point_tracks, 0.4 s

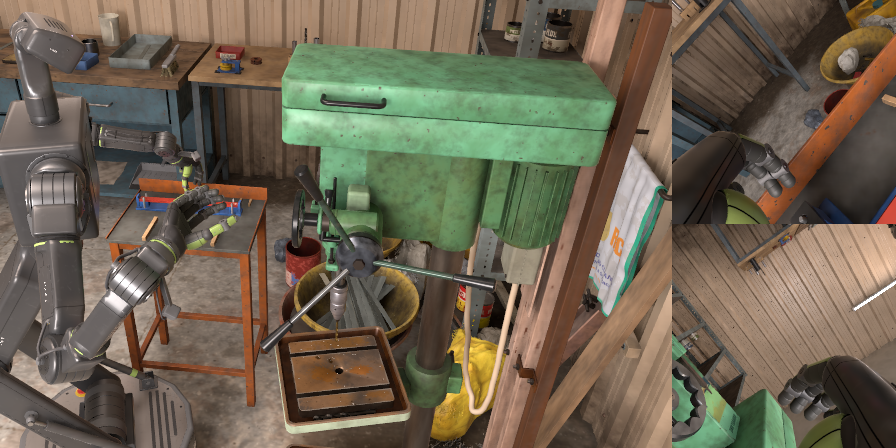R -208 -22 1178, 86 -45 26, -45 -39 80, 60, tips 15 9 124, 21 84 125, 4 84 125, -12 85 122, -27 87 109. L -496 -135 2172, -5 84 54, -38 48 -79, 45, tips 13 -15 125, 23 -75 126, 6 -75 126, -10 -40 66, -21 -39 60. Base. Camera 1864, 4 -84 -54
0: (164.8, 240.2, 1.147)
1: (230.7, 219.3, 1.147)
2: (217.7, 203.3, 1.210)
3: (0.015, 0.009, 0.124)
4: (0.021, 0.084, 0.125)
5: (0.004, 0.084, 0.125)
6: (-0.012, 0.085, 0.122)
7: (-0.027, 0.087, 0.109)
10: (188.9, 152.7, 2.107)
11: (186.2, 188.1, 2.146)
12: (196.8, 179.9, 2.197)
13: (0.013, -0.015, 0.125)
14: (0.023, -0.075, 0.126)
15: (0.006, -0.075, 0.126)
16: (-0.010, -0.040, 0.066)
17: (-0.021, -0.039, 0.060)
base: (0.000, 0.000, 0.000)

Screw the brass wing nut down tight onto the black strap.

0: (165.0, 239.7, 1.148)
1: (230.8, 218.9, 1.147)
2: (217.8, 202.9, 1.211)
3: (0.015, 0.010, 0.124)
4: (0.021, 0.083, 0.125)
6: (-0.012, 0.084, 0.122)
10: (194.8, 152.7, 2.108)
11: (192.8, 187.5, 2.151)
12: (201.9, 180.3, 2.195)
13: (0.017, -0.023, 0.124)
15: (0.006, -0.074, 0.125)
